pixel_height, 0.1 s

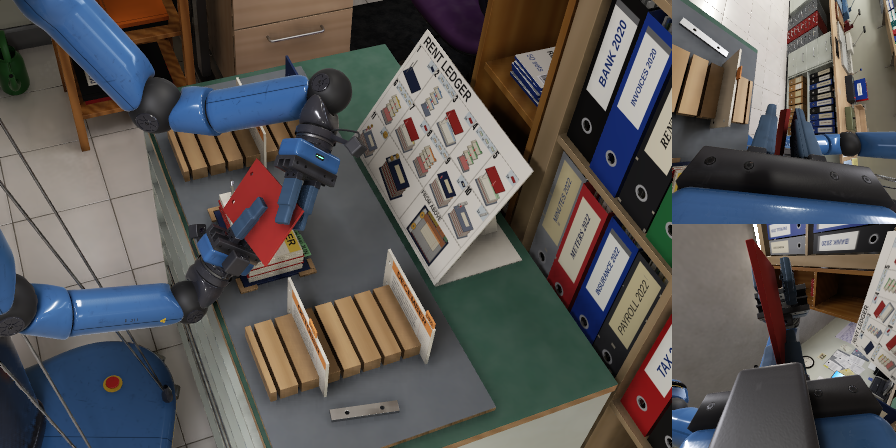R -69 1079 970, 58 -73 35, 72 67 19, 8. L -21 1043 916, -25 50 -83, -72 -66 -19, 22. Base. Camera 1309, 4 75 66, 100 -5 0

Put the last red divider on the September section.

R256216211499501506492 L300209281500498495500 B500500500
